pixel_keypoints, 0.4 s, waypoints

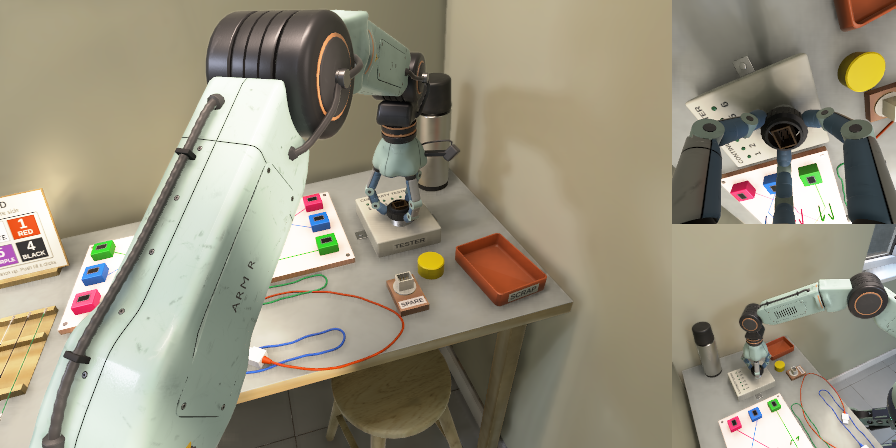R 124 -32 818, 11 79 60, -61 53 -59, 44, tips 0 -29 146, 26 15 146, -27 16 146. Base. Camera 554, -12 -79 -60

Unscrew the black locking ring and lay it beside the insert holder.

R561369475568446472555465482t500534482i463477474m538475473
